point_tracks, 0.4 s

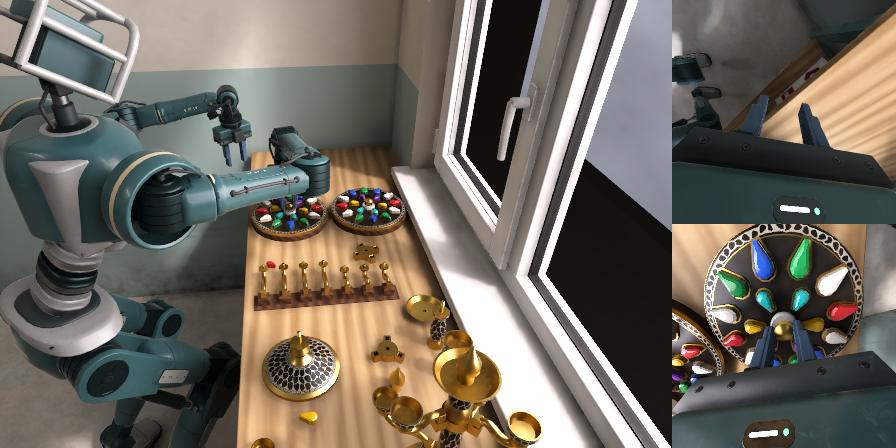R -138 -60 1408, -1 82 58, -100 3 -5, 25. L -323 -208 1551, 0 81 58, 77 -38 52, 43. Base. Camera 1505, 0 -82 -57
0: (285.7, 166.5, 1.338)
1: (295.7, 202.4, 1.409)
2: (280.1, 202.8, 1.406)
10: (230.3, 124.0, 1.481)
11: (243.6, 155.7, 1.567)
12: (226.5, 161.7, 1.534)
base: (0.000, 0.000, 0.000)

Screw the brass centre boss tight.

0: (285.2, 166.6, 1.338)
1: (293.7, 204.6, 1.399)
2: (282.0, 200.8, 1.416)
